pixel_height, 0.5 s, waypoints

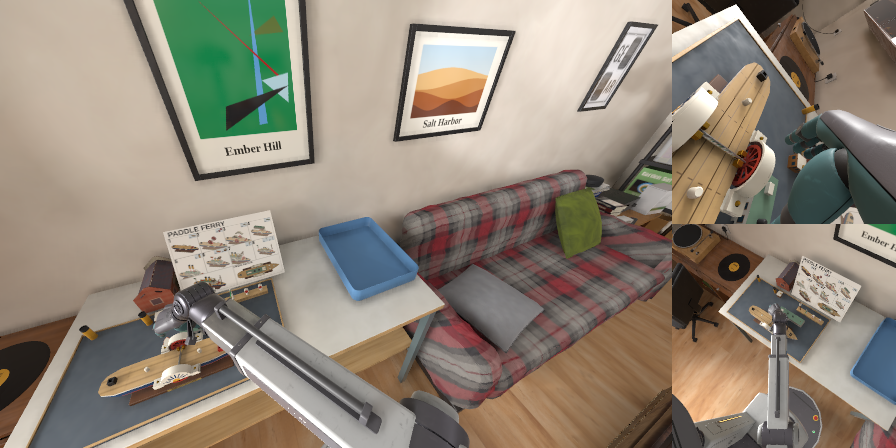R -477 676 375, -8 95 31, -98 -1 -20, 93, tips 15 -9 122, 21 103 119, 4 104 123, -13 105 119, -28 100 99. Base. Camera 811, 0 58 81, 100 0 0

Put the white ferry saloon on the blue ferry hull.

R194322128478529500498t500505501i500496501r500495500l500497501 B500500500
